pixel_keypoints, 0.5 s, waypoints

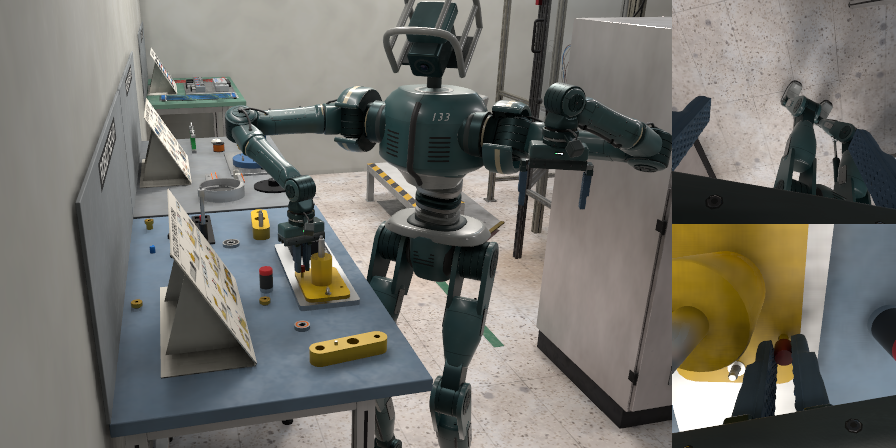R -87 109 1712, 0 94 35, -88 17 -45, 13. L 447 -48 1383, -1 94 35, -98 -7 17, 110. Base. Camera 1608, 0 -94 -35

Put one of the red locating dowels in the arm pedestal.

R464504503469568501462571505 L720380500 B500500500
